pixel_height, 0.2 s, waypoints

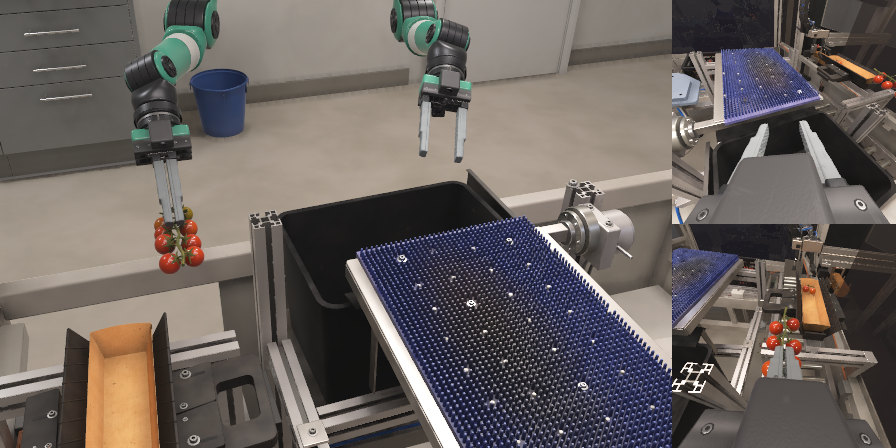R -223 520 800, 24 53 -81, -96 -1 -29, 3. L 170 502 968, -12 44 -89, -99 -16 6, 45. Base. Camera 566, 0 55 83, 100 -1 0

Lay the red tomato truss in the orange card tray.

R172216048500500500497 L440150064500499501500 B642443500
